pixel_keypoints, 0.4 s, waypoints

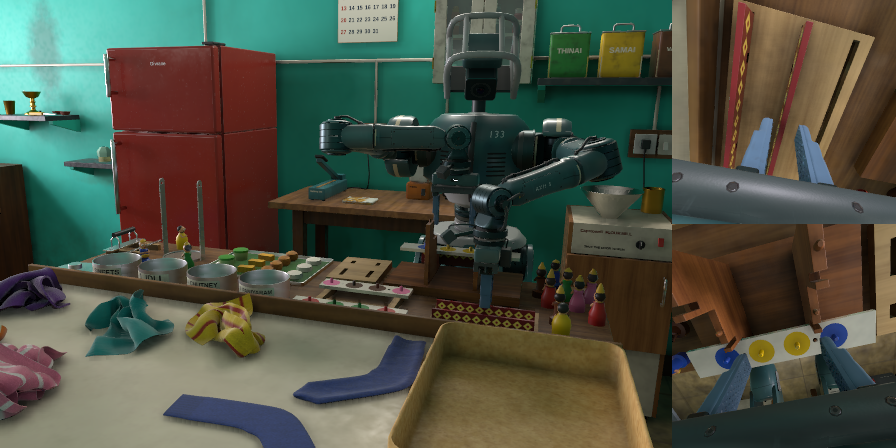R 296 -8 1450, 0 98 22, -94 -8 33, 77. L 312 157 1201, 0 98 22, 34 -20 92, 26. Base. Camera 475, 1 -98 -22

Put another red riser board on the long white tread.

R593408450611485450572481451 L650545503648622503646634503 B500500500
